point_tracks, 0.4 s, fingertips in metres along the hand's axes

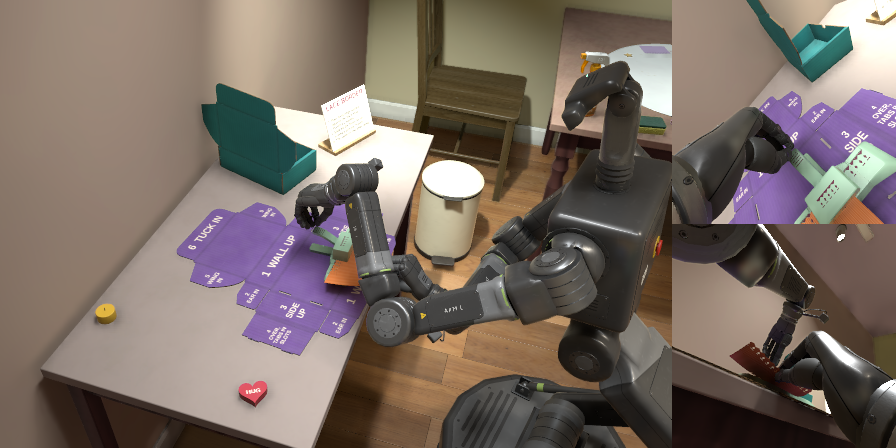R 85 108 1485, -91 -11 40, -12 -85 -51, 0, tips 15 42 126, 16 54 126, 6 45 63, -10 43 56, -22 42 51. L -46 -8 1523, -9 73 68, 78 48 -41, 0, tips 14 -43 123, 22 -52 126, 4 -50 125, -13 -51 122, -27 -53 109. Base. Camera 1861, 2 -77 -64
0: (421.7, 277.2, 1.437)
1: (372.1, 273.3, 1.490)
2: (371.4, 266.2, 1.480)
3 thumb: (0.015, 0.042, 0.126)
4 index: (0.016, 0.054, 0.126)
5 middle: (0.006, 0.045, 0.063)
6 ring: (-0.010, 0.043, 0.056)
7 little: (-0.022, 0.042, 0.051)
10: (319.3, 180.7, 1.442)
11: (318.8, 221.7, 1.519)
12: (312.4, 217.7, 1.527)
13 thumb: (0.014, -0.043, 0.123)
14 index: (0.022, -0.052, 0.126)
15 middle: (0.004, -0.050, 0.125)
16 ring: (-0.013, -0.051, 0.122)
17 little: (-0.027, -0.053, 0.109)
base: (0.000, 0.000, 0.000)

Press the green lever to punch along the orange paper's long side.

0: (421.5, 276.9, 1.438)
1: (372.1, 272.8, 1.492)
2: (371.4, 265.7, 1.481)
3 thumb: (0.016, 0.057, 0.122)
4 index: (0.018, 0.042, 0.122)
5 middle: (0.006, 0.045, 0.064)
6 ring: (-0.011, 0.044, 0.055)
13 thumb: (0.014, -0.044, 0.122)
14 index: (0.021, -0.049, 0.125)
15 middle: (0.004, -0.049, 0.124)
17 little: (-0.027, -0.054, 0.109)
